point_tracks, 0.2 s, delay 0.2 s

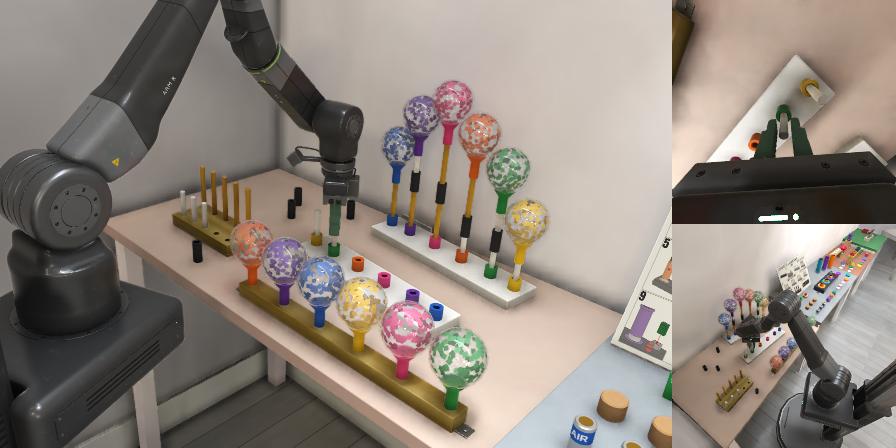R -3 6 1311, -4 90 43, 7 -43 90, 18. Base. Camera 661, 4 -90 -43
0: (336.3, 171.9, 1.260)
1: (333.1, 229.9, 1.294)
2: (334.4, 222.0, 1.329)
base: (0.000, 0.000, 0.000)

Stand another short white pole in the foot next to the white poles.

0: (336.3, 169.8, 1.258)
1: (332.8, 229.1, 1.287)
2: (334.5, 218.8, 1.332)
